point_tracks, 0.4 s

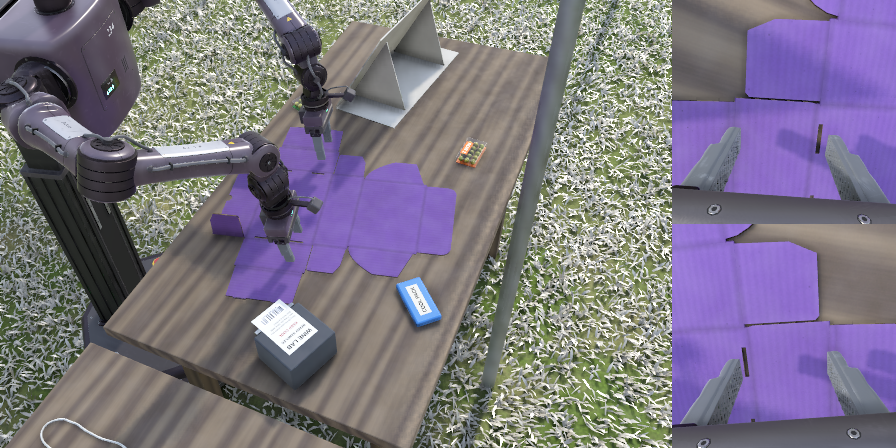R -96 41 1475, 19 61 77, -18 79 -58, 70. L -30 -200 1695, 15 76 63, -21 65 -73, 70. Base. Camera 1156, -6 -68 -73
0: (278.5, 207.8, 1.383)
1: (296.5, 225.5, 1.502)
2: (287.7, 257.9, 1.449)
10: (315.5, 104.7, 1.619)
11: (319.5, 155.3, 1.662)
12: (327.3, 135.7, 1.728)
base: (0.000, 0.000, 0.000)

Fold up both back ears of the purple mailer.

0: (304.7, 224.6, 1.398)
1: (324.3, 242.7, 1.512)
2: (316.8, 274.7, 1.457)
10: (338.3, 116.8, 1.642)
11: (345.8, 165.9, 1.686)
12: (352.6, 145.3, 1.749)
